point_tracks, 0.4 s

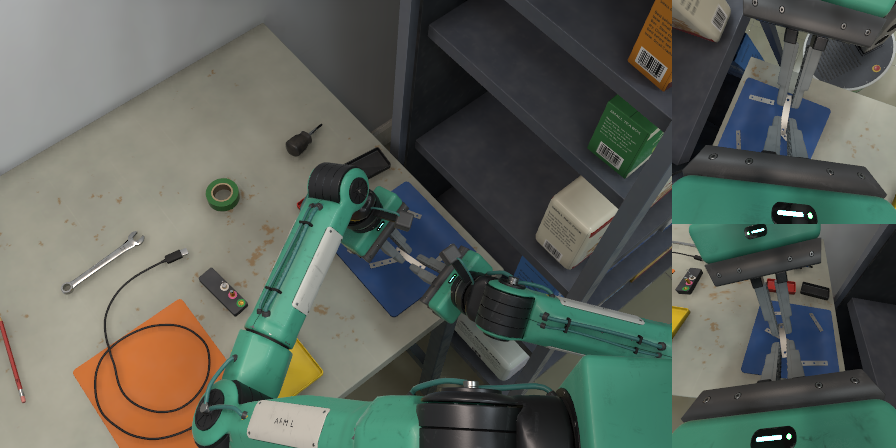R 143 70 1310, -49 -26 83, 61 -78 11, 9. L 109 47 1325, 51 49 71, -59 80 -13, 9. Camera 1279, -2 -47 -88
0: (465.3, 288.7, 1.211)
1: (415.1, 271.7, 1.309)
2: (425.5, 258.1, 1.312)
10: (365.4, 215.5, 1.240)
11: (394.6, 257.6, 1.323)
12: (404.6, 243.7, 1.327)

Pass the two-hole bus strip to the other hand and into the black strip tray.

0: (465.6, 289.6, 1.211)
1: (410.3, 278.5, 1.307)
2: (430.4, 252.2, 1.314)
10: (365.4, 215.6, 1.240)
11: (396.1, 255.4, 1.324)
12: (402.9, 245.9, 1.327)
